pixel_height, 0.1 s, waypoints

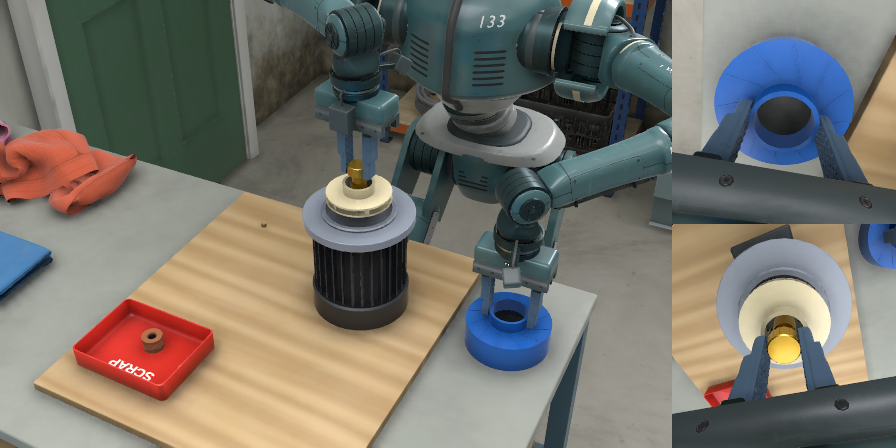R 8 668 1064, 0 100 0, 82 0 -58, 27. L 229 876 976, 0 100 0, -88 0 47, 58. Base. Camera 936, -2 59 81, 100 3 0

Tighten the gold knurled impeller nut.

R357166266500511501473 L509311058500500500490 B499500500
